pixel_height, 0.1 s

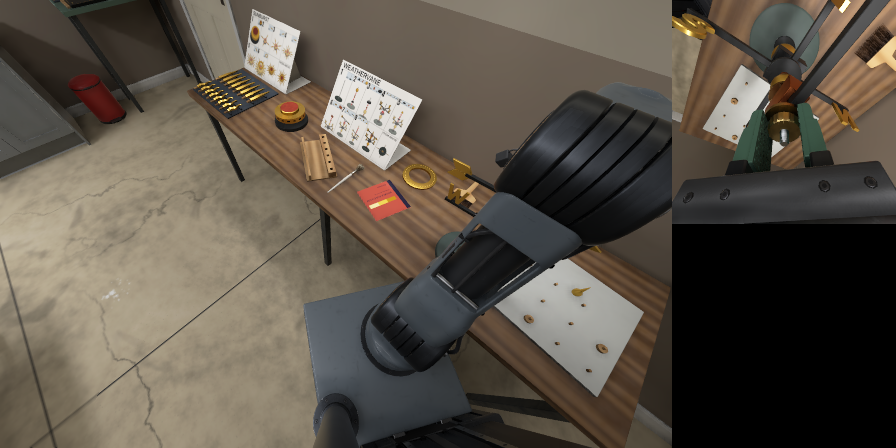R 442 448 362, -1 100 0, 4 0 100, 29. Base. Camera 786, 0 84 54, 100 0 0

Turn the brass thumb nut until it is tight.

R526195339500555499472 B500500500
